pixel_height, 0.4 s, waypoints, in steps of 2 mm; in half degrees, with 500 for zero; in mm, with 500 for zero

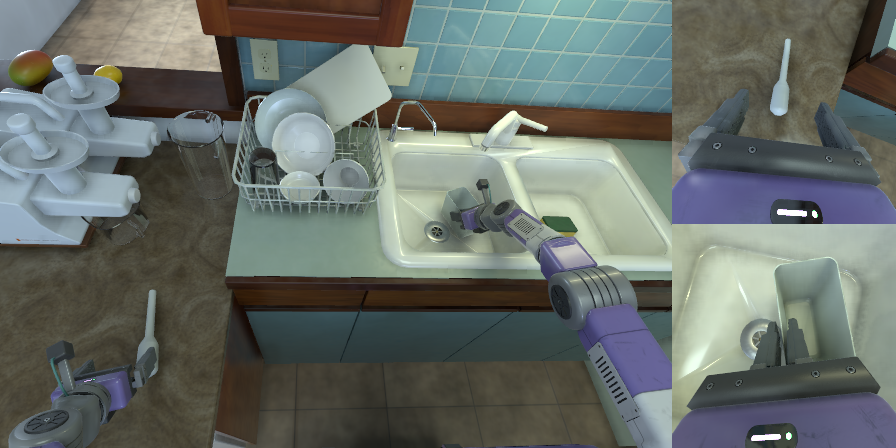R 440 831 621, -17 78 60, 92 -9 39, 15. L -339 699 147, -15 78 61, 97 0 24, 94. Camera 1721, 7 82 56, 100 -8 0

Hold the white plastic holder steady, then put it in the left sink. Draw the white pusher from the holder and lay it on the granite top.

R457214446500500500513 L120362511500501500500
